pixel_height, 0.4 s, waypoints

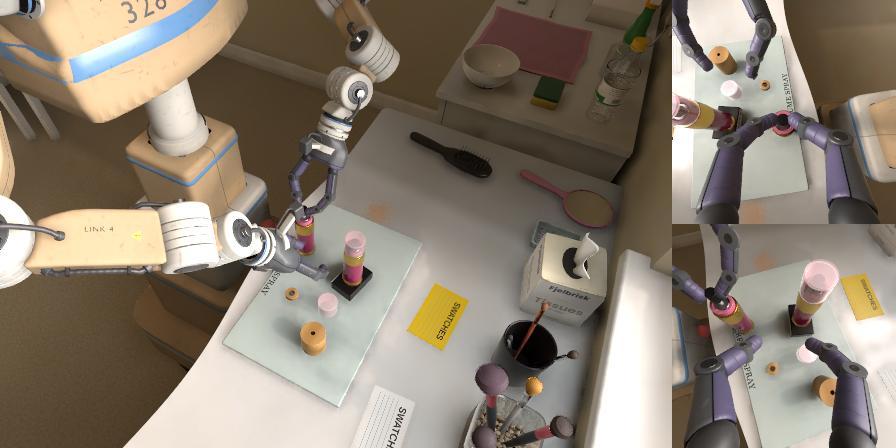R -39 701 467, 46 79 41, 66 0 -75, 50, tips 0 -34 146, 0 33 147. L -53 693 579, -35 79 -51, -82 0 57, 10, tips 0 13 146, 0 -14 146. Base. Camera 839, 1 79 61, 100 -1 0

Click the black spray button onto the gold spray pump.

R308256138500500500501t500500500i500500500 L303206141499499501490t500494497i500510496 B500500500
